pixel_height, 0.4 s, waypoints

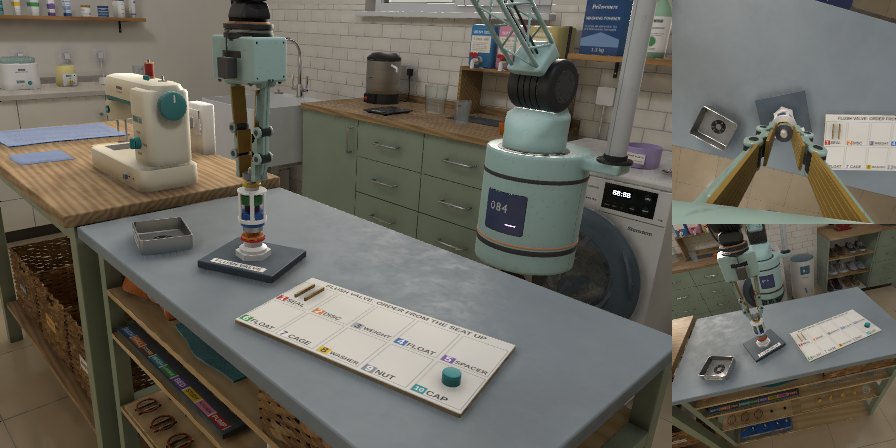R -156 272 1093, 0 100 0, 74 0 -67, 32. Camera 477, 1 33 94, 100 -3 0

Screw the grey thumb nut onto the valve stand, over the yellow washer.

R251166204500500500513
